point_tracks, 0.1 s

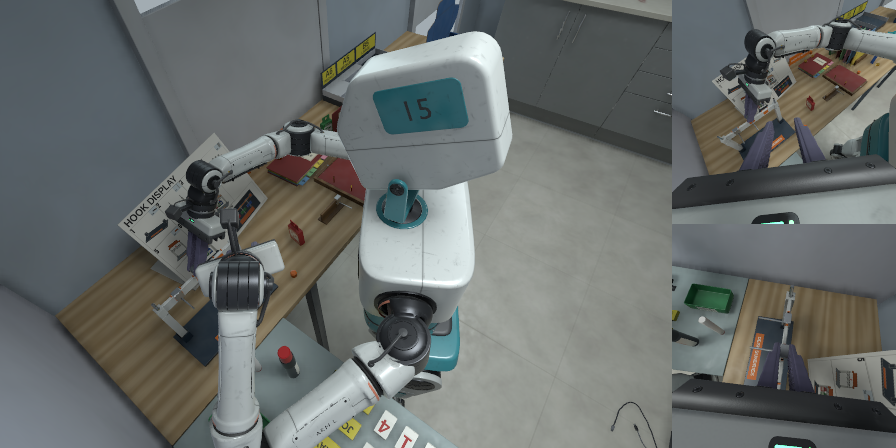R -363 114 931, -25 86 45, -81 -45 39, 14. L -184 57 717, -22 -9 97, 93 -32 19, 38. Base. Camera 1012, -5 -61 -79
0: (198.3, 227.8, 0.877)
1: (198.8, 270.6, 0.925)
2: (190.1, 264.1, 0.938)
10: (240.8, 263.3, 0.601)
11: (256.8, 246.7, 0.723)
12: (228.1, 256.4, 0.712)
base: (0.000, 0.000, 0.000)

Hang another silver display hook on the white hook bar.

0: (198.9, 228.8, 0.881)
1: (197.5, 270.1, 0.931)
2: (192.5, 266.3, 0.939)
10: (240.9, 263.3, 0.601)
11: (256.9, 246.6, 0.723)
12: (228.2, 256.3, 0.712)
